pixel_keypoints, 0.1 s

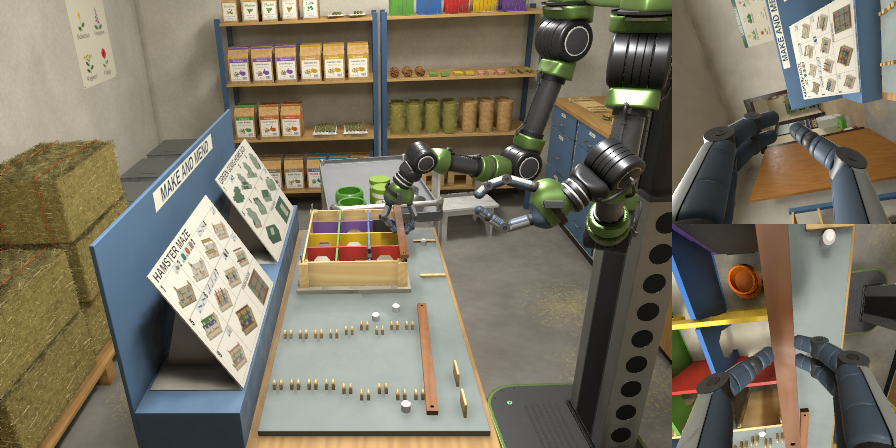R 199 14 1705, 10 90 42, 99 -7 -7, 18, tips 0 -18 145, 12 17 146, -12 17 146. L 272 -40 1022, -99 -2 16, -1 100 8, 12, tips 0 15 145, 12 -14 147, -12 -14 147. Base. Camera 1710, -4 -91 -40

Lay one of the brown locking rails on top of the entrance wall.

R561453501559507501567507501t500520492i500481492m500482493 L712468500644481500645452500t500499500i500500500m500500500 B500500500
